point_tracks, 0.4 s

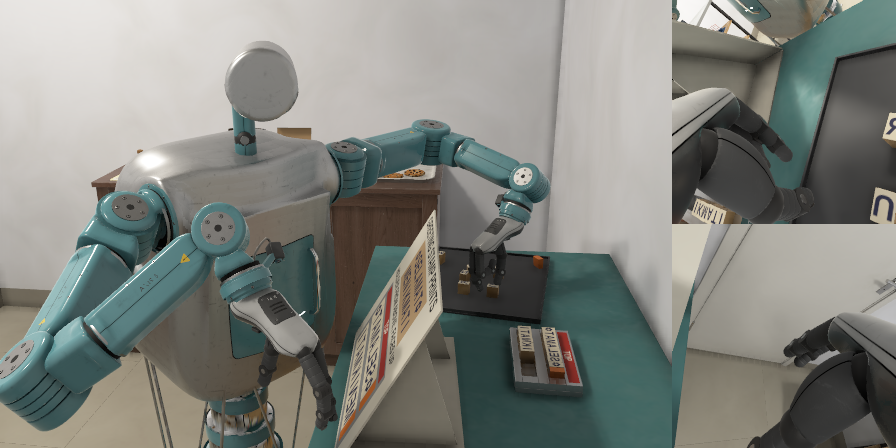R -52 213 847, 3 95 33, 71 21 -67, 96, tips 15 -12 123, 21 106 124, 4 106 125. L 319 121 1420, 8 96 26, 85 -20 48, 18, tips 15 -24 124, 15 -70 125, 6 -43 74. Base. Camera 650, -3 -95 -32
0: (288.5, 307.1, 0.808)
1: (263.9, 377.4, 0.886)
2: (326.1, 412.9, 0.807)
3: (0.015, -0.012, 0.123)
4: (0.021, 0.106, 0.124)
5: (0.004, 0.106, 0.125)
10: (486.6, 225.6, 1.389)
11: (494.3, 278.8, 1.429)
12: (480.8, 283.1, 1.411)
13: (0.015, -0.024, 0.124)
14: (0.015, -0.070, 0.125)
15: (0.006, -0.043, 0.074)
base: (0.000, 0.000, 0.000)

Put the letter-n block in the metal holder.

0: (288.5, 307.0, 0.808)
1: (263.9, 377.4, 0.886)
2: (326.0, 412.8, 0.807)
10: (473.1, 210.3, 1.487)
11: (476.4, 258.8, 1.537)
12: (468.1, 264.1, 1.510)
13: (0.015, -0.023, 0.124)
